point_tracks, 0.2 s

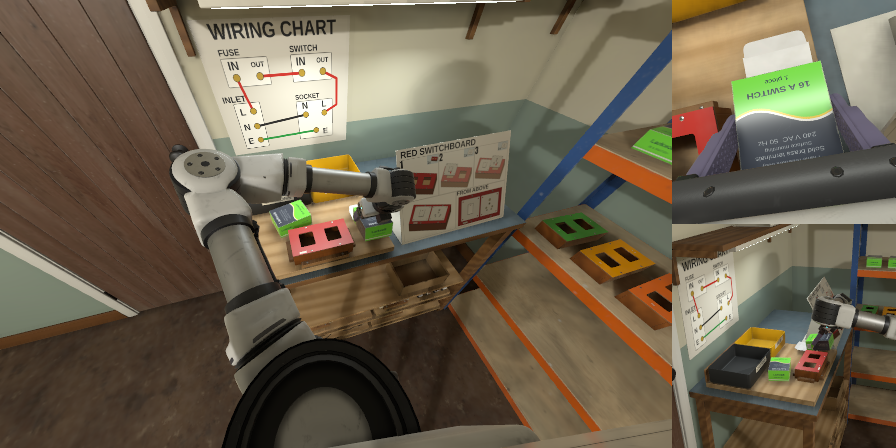R 109 -29 703, -12 22 97, 97 -20 17, 86. Base. Camera 600, 0 -67 -74
0: (382.4, 201.7, 0.587)
1: (353.6, 217.0, 0.694)
2: (385.5, 210.4, 0.712)
base: (0.000, 0.000, 0.000)

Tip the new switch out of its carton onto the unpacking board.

0: (381.5, 199.6, 0.588)
1: (354.2, 216.0, 0.695)
2: (384.2, 209.8, 0.712)
